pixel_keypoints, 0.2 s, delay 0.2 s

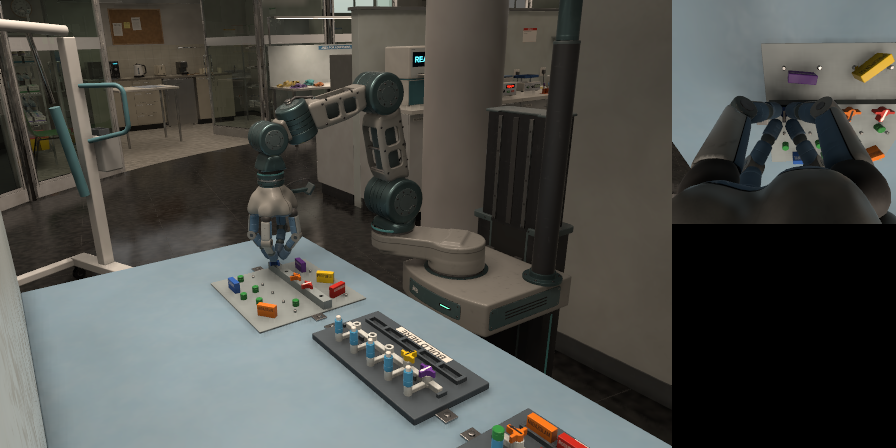R -137 64 1223, 3 95 32, -22 32 -92, 14, tips 0 -17 158, 16 0 158, 0 16 157, -16 0 157. Base. Camera 502, -3 -95 -32

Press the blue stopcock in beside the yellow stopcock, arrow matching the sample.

R436474504441546498439550509t500505500i495500500m500498500r502500500 B500500500
